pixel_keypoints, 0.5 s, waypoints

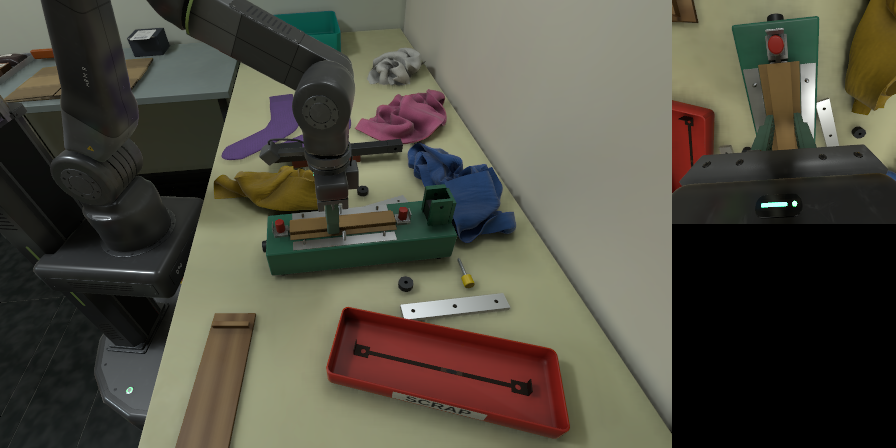R -7 -8 634, 4 70 71, -10 -70 70, 27. Base. Camera 529, -4 -71 -71

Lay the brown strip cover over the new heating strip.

R491413506497512499494479511 B500500500
